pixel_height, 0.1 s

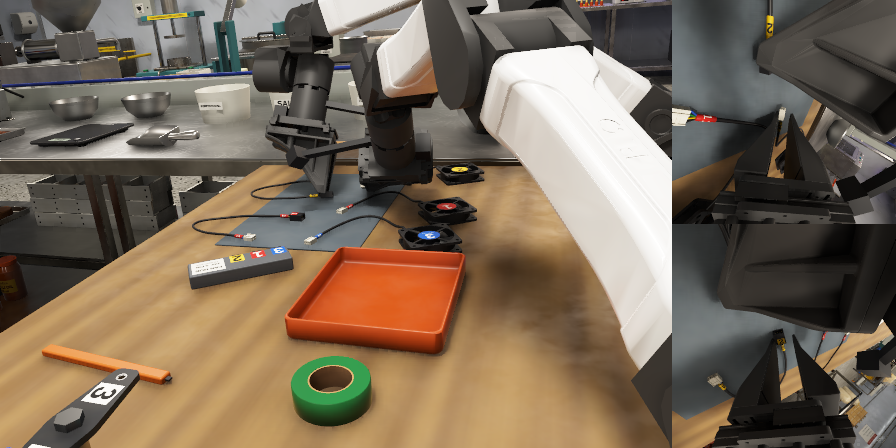R -41 255 834, -24 86 -45, -7 -47 -88, 23. L 30 257 846, 11 70 71, 12 -72 68, 15. Camera 275, -3 35 93, 100 9 0

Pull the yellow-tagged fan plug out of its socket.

R323186020500500500507 L369181018500500500502
